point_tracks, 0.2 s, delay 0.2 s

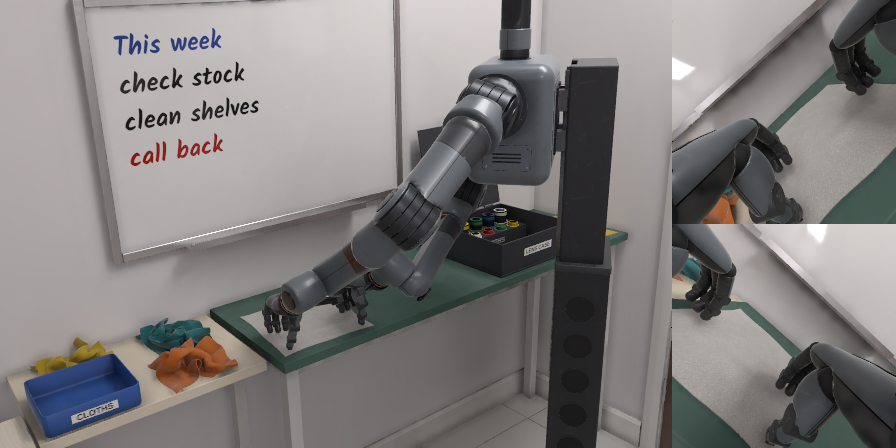R 32 214 1662, -10 85 52, -62 -46 64, 42, tips 11 5 124, 25 64 125, 6 64 125, -14 64 121. L -119 251 1573, -11 85 52, 42 51 -75, 44, tips 12 -3 123, 25 -64 125, 6 -63 124, -14 -64 121. Base. Camera 740, -5 -95 -30
0: (353.4, 270.1, 1.600)
1: (356.0, 316.4, 1.642)
2: (340.1, 302.7, 1.682)
3: (0.011, 0.005, 0.124)
4: (0.025, 0.064, 0.125)
5: (0.006, 0.064, 0.125)
6: (-0.014, 0.064, 0.121)
10: (287.8, 289.2, 1.511)
11: (289.2, 338.7, 1.549)
12: (279.4, 321.5, 1.598)
13: (0.012, -0.003, 0.123)
14: (0.025, -0.064, 0.125)
15: (0.006, -0.063, 0.124)
16: (-0.014, -0.064, 0.121)
base: (0.000, 0.000, 0.000)

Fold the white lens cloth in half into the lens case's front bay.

0: (352.4, 266.9, 1.599)
1: (355.5, 313.9, 1.640)
2: (338.6, 299.2, 1.683)
3: (0.013, 0.001, 0.123)
6: (-0.014, 0.064, 0.120)
10: (286.9, 285.7, 1.513)
11: (288.3, 335.2, 1.552)
12: (278.5, 317.8, 1.600)
13: (0.012, -0.002, 0.124)
16: (-0.015, -0.064, 0.121)
